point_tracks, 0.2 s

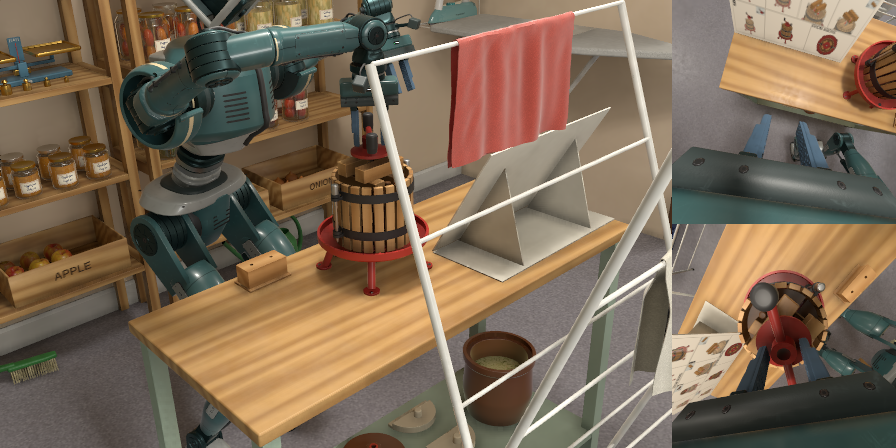R 68 -169 1497, 5 91 42, -100 5 0, 42. L 166 -335 1849, 32 94 10, -74 31 -59, 36. Base. Camera 768, -5 -91 -42
0: (367.5, 78.4, 1.447)
1: (384.8, 137.2, 1.497)
2: (353.5, 138.7, 1.497)
10: (387.3, 39.5, 1.837)
11: (394.7, 89.0, 1.832)
12: (410.5, 84.3, 1.865)
base: (0.000, 0.000, 0.000)

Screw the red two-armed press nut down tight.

0: (367.7, 75.2, 1.442)
1: (384.2, 134.6, 1.492)
2: (352.8, 135.7, 1.492)
10: (387.2, 39.4, 1.838)
11: (394.6, 88.9, 1.832)
12: (410.4, 84.2, 1.866)
